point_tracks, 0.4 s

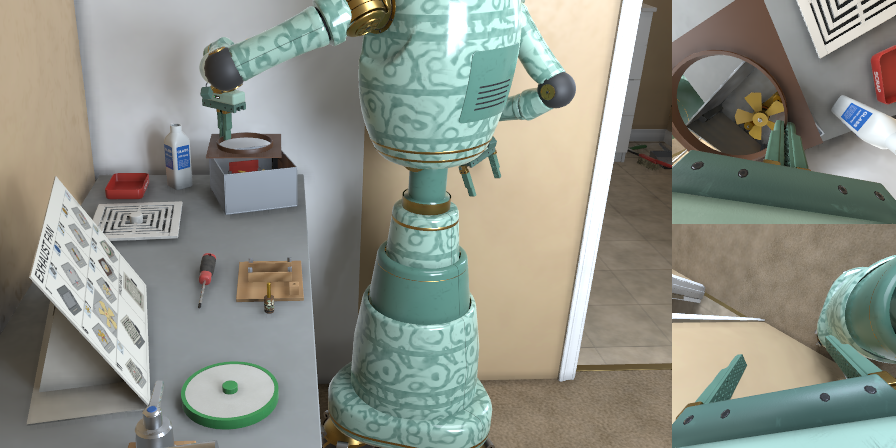R 426 -117 2171, 33 89 33, -70 46 -54, 110. L -292 -236 2000, -2 91 42, -82 -25 51, 3. Base. Camera 1579, 2 -91 -41
0: (472.2, 143.5, 2.132)
1: (496.9, 172.4, 2.207)
2: (469.9, 192.0, 2.136)
10: (222.3, 88.9, 1.950)
11: (221.0, 132.7, 2.006)
12: (227.6, 134.4, 1.995)
base: (0.000, 0.000, 0.000)

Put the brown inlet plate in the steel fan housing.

0: (472.3, 143.5, 2.132)
1: (497.0, 172.4, 2.207)
2: (469.9, 192.0, 2.136)
10: (233.4, 97.7, 2.010)
11: (231.9, 140.4, 2.063)
12: (238.4, 141.4, 2.056)
